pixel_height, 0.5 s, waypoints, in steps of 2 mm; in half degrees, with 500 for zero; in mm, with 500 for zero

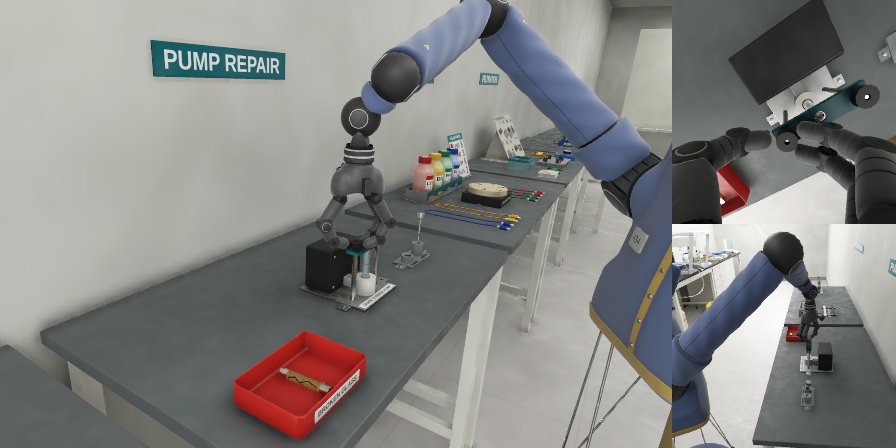R 52 338 886, 1 100 0, 93 0 37, 27, tips 0 -26 158, 15 24 160, -15 24 160. Camera 1289, 1 31 95, 100 -4 0

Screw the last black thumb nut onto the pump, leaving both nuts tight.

R354246475499381500500t500500500i500501500m500500500
